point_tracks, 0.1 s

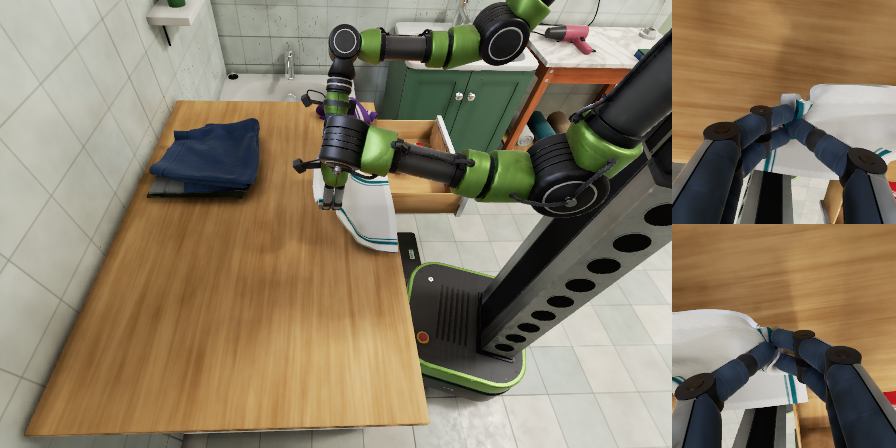R -18 -212 910, -16 62 77, 1 -78 63, 0, tips 0 -16 144, 12 -2 145, -12 -1 144. L -13 -48 781, -10 62 78, -6 -78 62, 0, tips 0 13 144, 12 0 145, -12 -1 146. Base. Camera 1564, 3 -62 -78
0: (335.6, 103.0, 0.818)
1: (328.2, 145.4, 0.904)
2: (328.4, 140.7, 0.917)
3: (0.000, -0.016, 0.144)
4: (0.012, -0.002, 0.145)
5: (-0.012, -0.001, 0.144)
10: (334.6, 161.6, 0.688)
11: (328.9, 198.5, 0.787)
12: (329.3, 205.1, 0.775)
13: (0.000, 0.013, 0.144)
14: (0.012, 0.000, 0.145)
15: (-0.012, -0.001, 0.146)
base: (0.000, 0.000, 0.000)

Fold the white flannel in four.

0: (331.3, 105.0, 0.822)
1: (322.8, 146.8, 0.908)
2: (323.0, 142.0, 0.920)
3: (0.000, 0.003, 0.135)
4: (0.012, -0.016, 0.137)
5: (-0.012, -0.013, 0.138)
10: (327.8, 163.3, 0.691)
11: (322.3, 199.9, 0.790)
12: (322.6, 206.5, 0.777)
13: (0.000, -0.008, 0.133)
14: (0.012, 0.015, 0.137)
15: (-0.012, 0.017, 0.136)
